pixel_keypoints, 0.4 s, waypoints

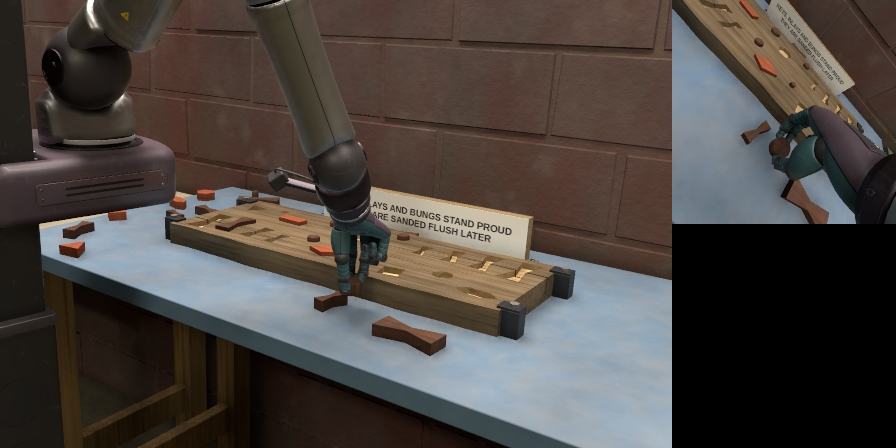R 22 89 1132, -3 96 27, 37 -24 90, 25, tips 15 27 124, 25 67 125, 6 68 125, -10 40 59, -21 40 54. Base. Camera 444, 3 -96 -27

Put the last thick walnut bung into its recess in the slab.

R567427534560539539565531527t503530488i497484495m499484494r500502496l500501497 B500500500
